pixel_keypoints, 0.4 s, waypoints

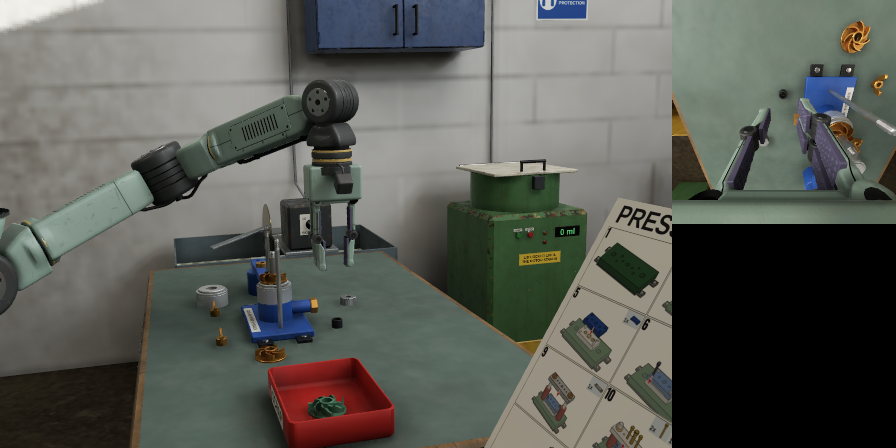R -3 51 1098, 2 98 18, -97 7 -23, 34. Base. Camera 370, -3 -98 -18

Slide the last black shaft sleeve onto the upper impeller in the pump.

R497529517515632517484637517 B500500500
